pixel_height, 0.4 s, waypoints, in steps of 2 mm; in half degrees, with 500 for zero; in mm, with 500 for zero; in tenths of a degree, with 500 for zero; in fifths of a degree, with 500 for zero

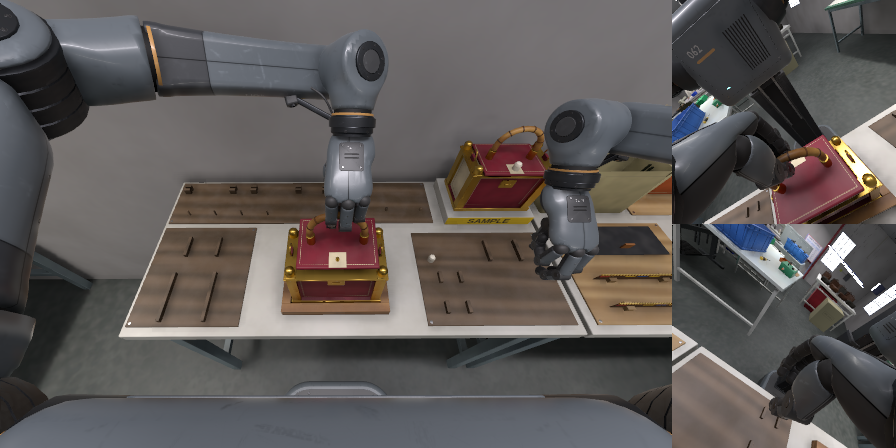R 371 436 234, 0 100 0, 0 0 -100, 32, tips 16 23 124, 26 71 124, 6 71 125, -13 40 66. L 1 372 275, -6 100 0, -3 -1 100, 1, tips 17 -38 123, 24 -57 125, 6 -55 125, -13 -41 65. Base. Head 0 55. Camera 1406, 0 82 57, 100 0 0

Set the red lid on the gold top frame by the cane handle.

R543256485500500500499t500500500i500500500m500500500r500500500 L335218514500500500499t500498500i500501500m500501500r500500500 B500500500 E501500
